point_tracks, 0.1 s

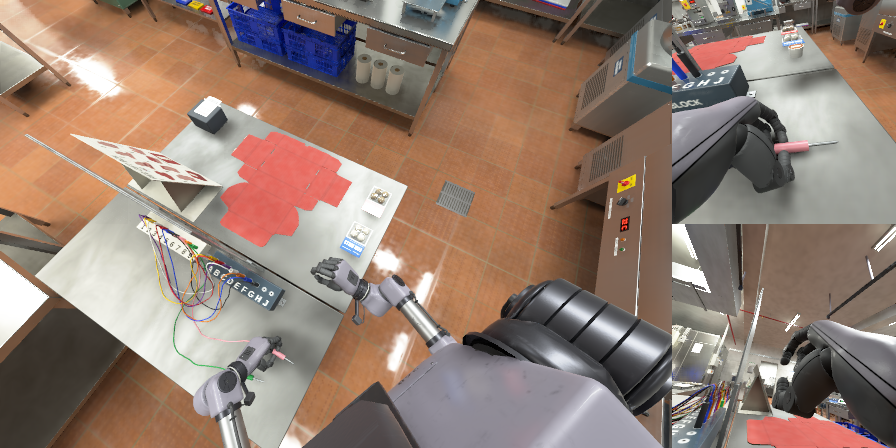R -70 148 678, -93 -13 35, -16 -71 -68, 8, tips 15 30 108, 22 63 109, 5 43 74, -11 40 66, -27 38 60. L -199 435 761, 40 47 79, -24 88 -41, 1, tips 16 -34 107, 22 -56 108, 5 -44 73, -11 -40 65, -27 -38 59. Base. Head -34 69. Camera 861, 0 -36 -93
0: (349.7, 280.6, 0.636)
1: (313.1, 274.6, 0.688)
2: (310.9, 269.4, 0.668)
3: (0.015, 0.030, 0.108)
4: (0.022, 0.063, 0.109)
5: (0.005, 0.043, 0.074)
6: (-0.011, 0.040, 0.066)
7: (-0.027, 0.038, 0.060)
10: (252.0, 350.3, 0.666)
11: (275.3, 354.5, 0.757)
12: (277.5, 347.6, 0.765)
13: (0.016, -0.034, 0.107)
14: (0.022, -0.056, 0.108)
15: (0.005, -0.044, 0.073)
16: (-0.011, -0.040, 0.065)
17: (-0.027, -0.038, 0.059)
base: (0.000, 0.000, 0.000)
head: (-0.601, 1.201)

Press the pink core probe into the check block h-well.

0: (349.7, 280.6, 0.636)
1: (313.1, 274.7, 0.687)
2: (310.9, 269.4, 0.668)
6: (-0.012, 0.041, 0.066)
7: (-0.027, 0.038, 0.059)
10: (252.0, 350.3, 0.666)
11: (275.4, 354.3, 0.757)
12: (277.4, 347.7, 0.765)
13: (0.018, -0.047, 0.102)
14: (0.021, -0.044, 0.102)
15: (0.005, -0.044, 0.070)
16: (-0.011, -0.040, 0.062)
17: (-0.027, -0.038, 0.057)
